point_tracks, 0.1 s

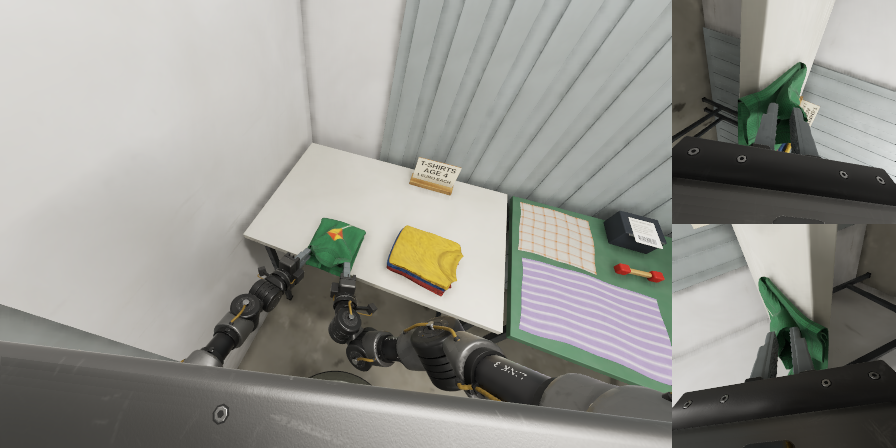R 34 148 860, 5 -60 80, -12 79 60, 17. L -102 105 892, 48 -48 73, 12 -79 -60, 17. Base. Head 6 54. Camera 820, 0 -59 -81
0: (344.4, 297.4, 0.764)
1: (346.2, 263.7, 0.849)
2: (344.6, 271.3, 0.871)
10: (283.6, 275.1, 0.804)
11: (305.8, 249.4, 0.881)
12: (305.3, 257.2, 0.903)
base: (0.000, 0.000, 0.000)
head: (0.104, 0.942)

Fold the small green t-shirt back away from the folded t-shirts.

0: (343.6, 302.5, 0.753)
1: (345.1, 267.8, 0.838)
2: (343.5, 275.5, 0.860)
10: (280.7, 279.1, 0.795)
11: (303.4, 252.8, 0.872)
12: (302.9, 260.5, 0.894)
